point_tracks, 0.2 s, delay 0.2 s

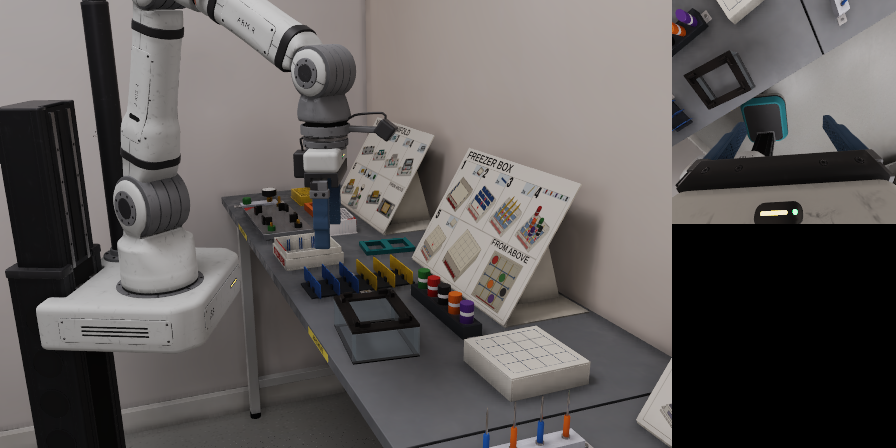R -11 5 989, 3 96 28, -13 28 -95, 110. Base. Camera 1410, -3 -96 -28
0: (324.9, 145.1, 0.954)
1: (333.2, 214.4, 1.050)
2: (321.0, 240.3, 0.927)
base: (0.000, 0.000, 0.000)

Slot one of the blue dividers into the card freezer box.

0: (320.3, 146.0, 1.026)
1: (330.3, 215.3, 1.096)
2: (314.8, 229.0, 1.025)
